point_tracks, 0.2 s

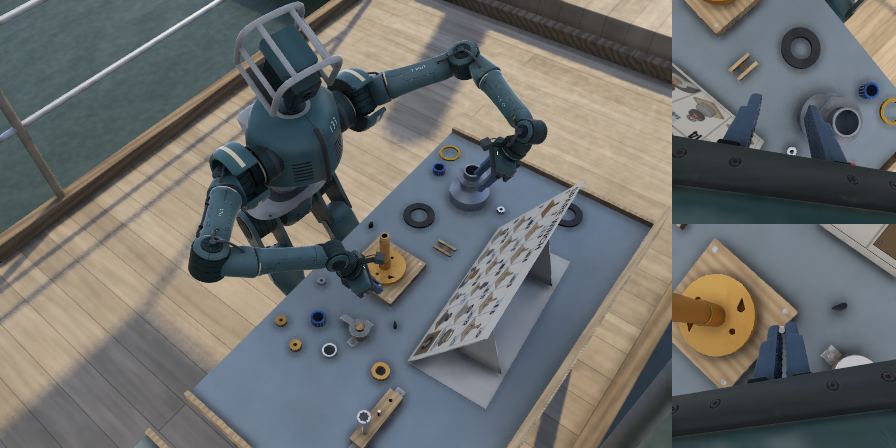R 109 168 1617, 54 44 72, 23 74 -63, 6. L 396 -121 1672, -44 52 73, 9 -78 61, 48. Base. Camera 1458, -7 -62 -78
0: (352.3, 268.8, 1.531)
1: (374.6, 282.2, 1.625)
2: (377.2, 290.2, 1.609)
10: (507.2, 152.3, 1.585)
11: (478.4, 169.9, 1.693)
12: (479.8, 188.1, 1.652)
base: (0.000, 0.000, 0.000)

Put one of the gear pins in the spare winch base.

0: (352.4, 255.0, 1.561)
1: (373.1, 267.6, 1.659)
2: (375.9, 273.3, 1.647)
10: (507.4, 152.3, 1.585)
11: (478.5, 169.9, 1.693)
12: (479.9, 188.1, 1.652)
